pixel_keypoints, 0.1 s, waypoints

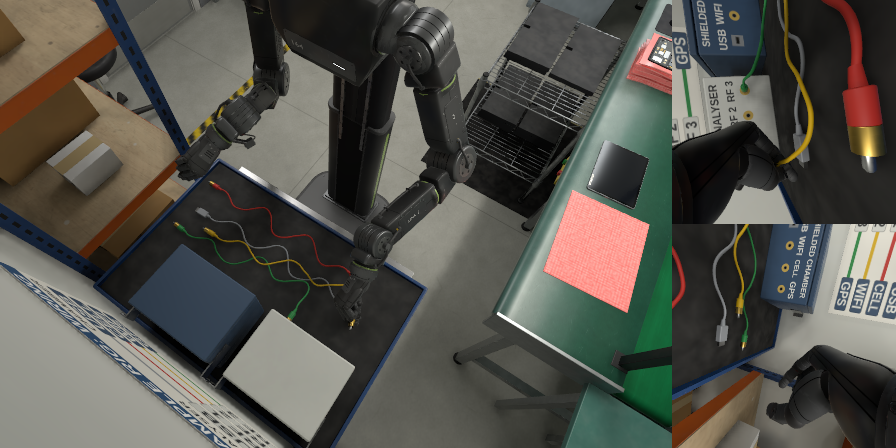R -369 -134 968, -82 12 56, -17 89 -43, 13, tips 13 22 105, 13 57 106, 5 37 63, -8 34 56, -18 33 50. L 46 228 935, 30 90 32, 90 -38 20, 0, tips 8 -42 101, 17 -29 100, 6 -38 52, -8 -36 47, -18 -35 42. Base. Camera 958, 3 -43 -90

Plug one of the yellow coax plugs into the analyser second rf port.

R382403502351409501346425501t500500500i500500500m501500500r500500500l500499499 L506582484524639501513647499t504526504i496469507m500502505r500501505l501502505 B500500500
